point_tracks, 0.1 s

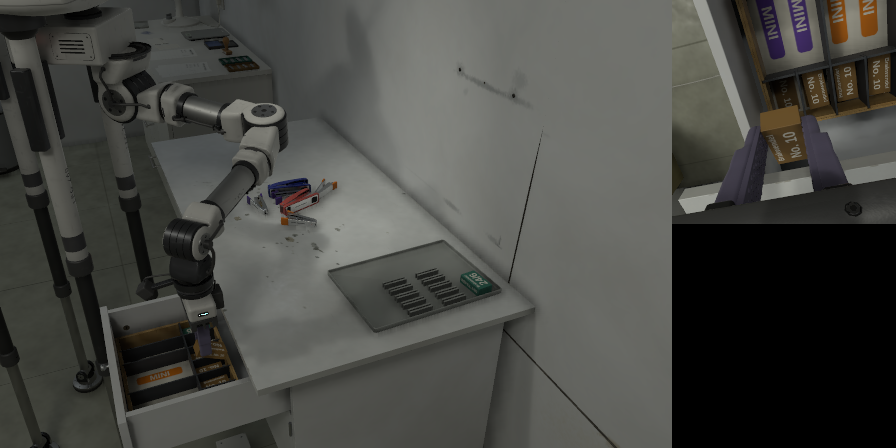R -247 220 1156, 1 87 50, -39 -46 80, 29. Base. Camera 942, 0 -86 -50
0: (194.3, 289.0, 1.096)
1: (205.3, 349.7, 1.137)
2: (199.4, 333.5, 1.176)
base: (0.000, 0.000, 0.000)

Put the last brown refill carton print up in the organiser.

0: (199.9, 310.9, 1.121)
1: (210.2, 369.1, 1.163)
2: (204.6, 353.7, 1.200)
